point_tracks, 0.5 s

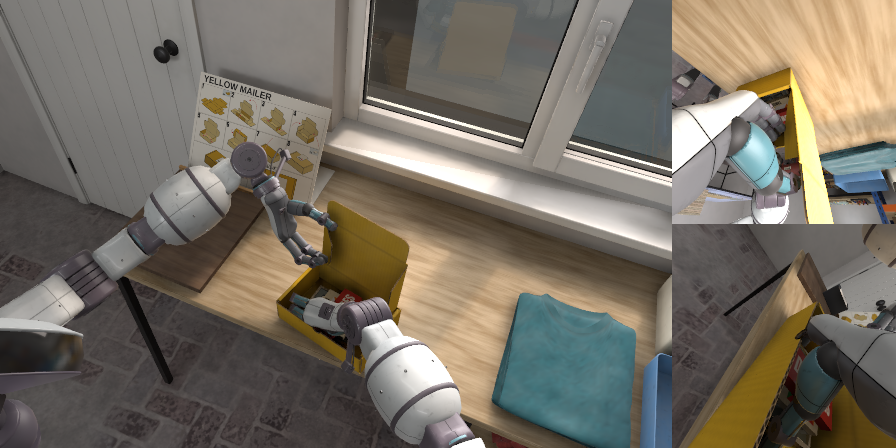R -15 247 1295, 16 34 93, -88 -37 29, 119, tips 19 -35 138, 27 154 134, 5 147 140. L -26 39 1219, 86 44 -26, 25 -80 -55, 76, tips 21 -12 153, 30 -112 154, 6 -104 154. Base. Camera 1895, 3 -67 -75
0: (319.9, 314.6, 1.184)
1: (354.2, 335.8, 1.275)
2: (304.3, 311.8, 1.315)
3: (0.019, -0.035, 0.138)
4: (0.027, 0.154, 0.134)
5: (0.005, 0.147, 0.140)
10: (280.6, 217.2, 1.250)
11: (328.8, 223.5, 1.193)
12: (319.1, 255.8, 1.246)
13: (0.021, -0.012, 0.153)
14: (0.030, -0.112, 0.154)
15: (0.006, -0.104, 0.154)
base: (0.000, 0.000, 0.000)

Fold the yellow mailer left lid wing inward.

0: (318.3, 318.2, 1.193)
1: (353.0, 337.6, 1.285)
2: (302.9, 314.8, 1.324)
3: (0.022, -0.030, 0.140)
4: (0.029, 0.154, 0.134)
5: (0.006, 0.152, 0.138)
10: (280.6, 217.5, 1.255)
11: (328.5, 224.0, 1.198)
12: (318.9, 255.8, 1.250)
13: (0.021, -0.011, 0.153)
14: (0.031, -0.107, 0.154)
15: (0.006, -0.105, 0.154)
